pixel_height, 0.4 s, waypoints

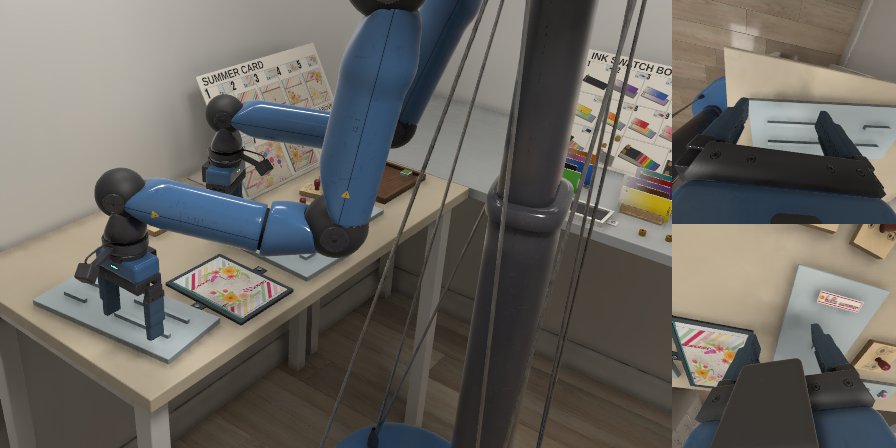R -185 749 1393, 0 100 0, 24 0 97, 74. L -289 738 1015, 0 100 0, -80 0 60, 94. Base. Camera 810, 2 48 88, 100 -5 0

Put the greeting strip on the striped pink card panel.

R227200053500545500500 L132317072 B500500500
